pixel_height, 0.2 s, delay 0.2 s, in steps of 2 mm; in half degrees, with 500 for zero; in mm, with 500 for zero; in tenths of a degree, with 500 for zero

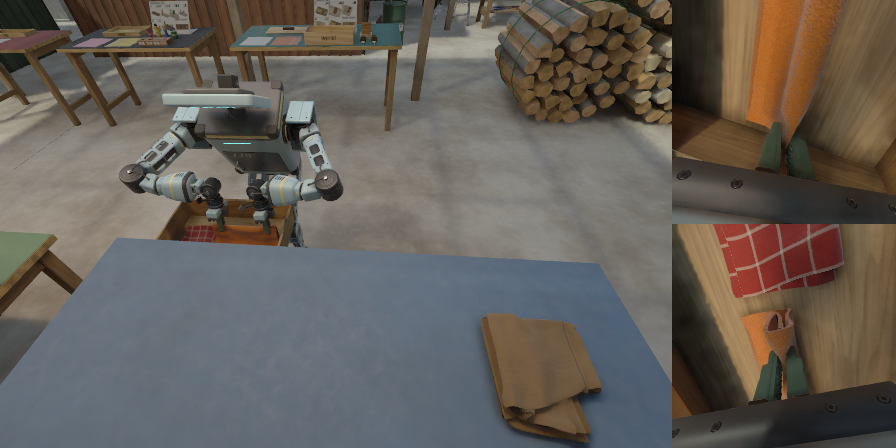R -553 995 952, -2 98 -18, 9 18 98, 7. L -341 999 930, 6 97 -22, 10 21 97, 8. Base. Camera 1736, -3 72 69, 100 4 0

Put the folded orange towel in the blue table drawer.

R225228359497500500497 L269231357498500500499 B500500500
